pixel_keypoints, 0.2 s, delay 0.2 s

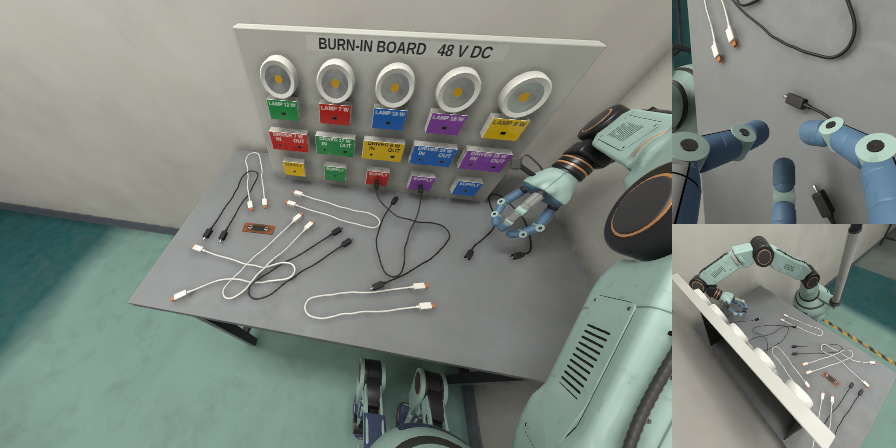R 400 6 530, -56 74 38, 61 6 79, 27, tips 0 -21 147, 18 11 146, -19 11 146. Base. Head 10 54. Camera 1324, 0 -59 -80

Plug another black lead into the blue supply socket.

R706450516660507505661509515t500500500i500500500m499501500 B500500500
